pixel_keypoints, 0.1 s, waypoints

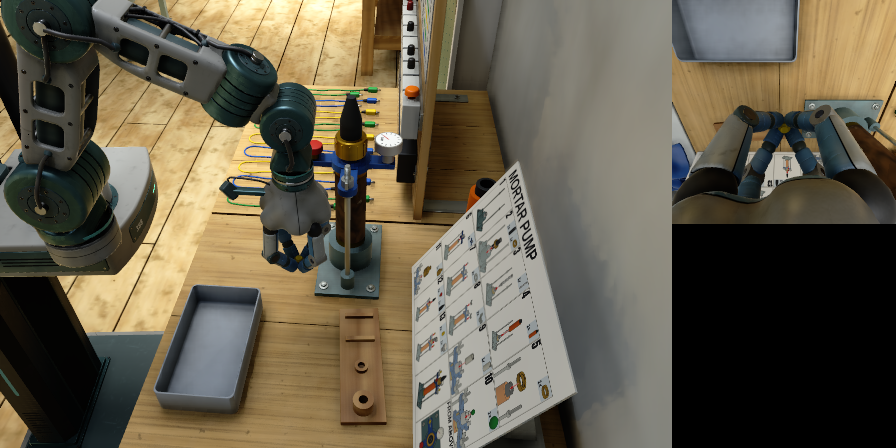R -60 56 898, 0 74 67, 77 -43 47, 8, tips 0 -13 157, 14 0 157, 0 14 158, -14 0 156. Base. Camera 794, -1 -74 -67

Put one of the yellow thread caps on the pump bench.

R460524563460603560469595555t500526483i464500472m500461469r535500472 B501500500
